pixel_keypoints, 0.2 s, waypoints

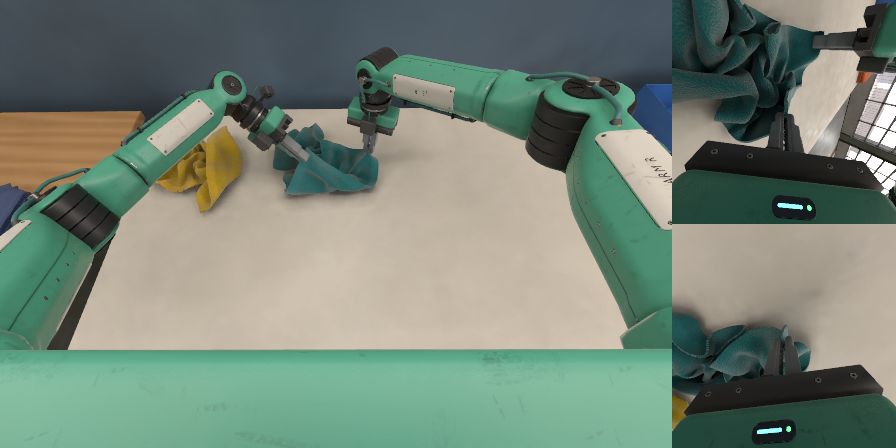R 85 -198 831, 0 54 84, 92 33 -20, 4. L -80 -160 768, 72 53 44, 59 -14 -79, 3. Base. Head 0 57. Camera 665, 0 -54 -84

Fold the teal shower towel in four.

R539318479531377480536380481 L423341483468390480462396488 B500500500
